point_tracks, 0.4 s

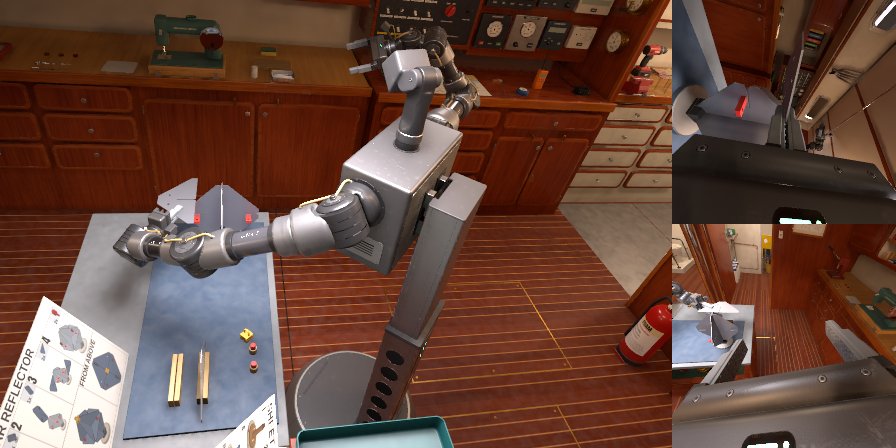R 54 -576 1618, -97 17 16, -7 -87 48, 110. L -502 -45 1484, 31 -59 75, 12 -76 -64, 1. Base. Camera 2018, 13 -75 -64
0: (384.8, 49.3, 1.599)
1: (352.4, 70.6, 1.587)
2: (349.0, 44.4, 1.649)
10: (155.1, 231.6, 1.395)
11: (177.3, 206.4, 1.478)
12: (178.0, 211.6, 1.491)
base: (0.000, 0.000, 0.000)

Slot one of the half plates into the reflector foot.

0: (384.9, 49.3, 1.598)
1: (352.5, 70.5, 1.586)
2: (349.1, 44.3, 1.649)
10: (158.4, 240.3, 1.419)
11: (180.1, 215.1, 1.502)
12: (180.7, 219.8, 1.515)
